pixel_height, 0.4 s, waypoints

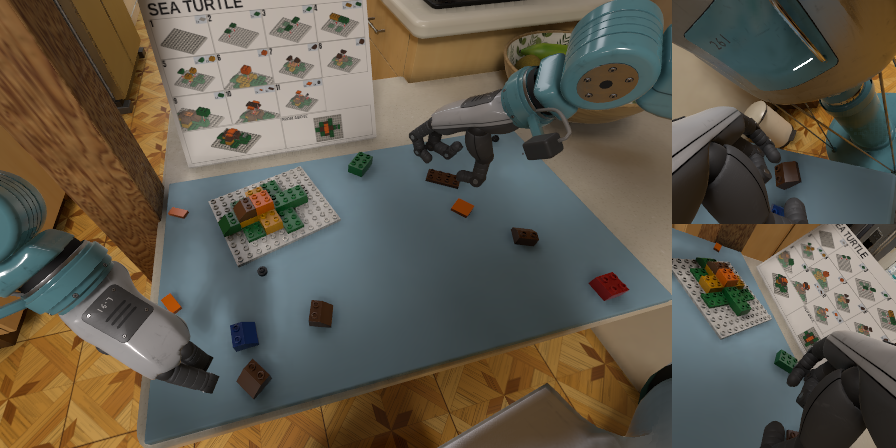R 158 329 354, 1 100 0, -72 0 70, 26, tips 16 18 106, 17 75 107, 7 44 74. L -172 376 93, 0 100 0, -92 0 39, 26, tips 16 -18 106, 16 -75 107, 6 -44 74. Base. Head -24 52. Camera 471, 0 79 61, 100 0 0

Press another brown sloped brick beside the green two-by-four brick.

R485174136501494501500t500500500i500500500m500500500 L228369055500530500501t499500500i500500500m500500500 B500500500
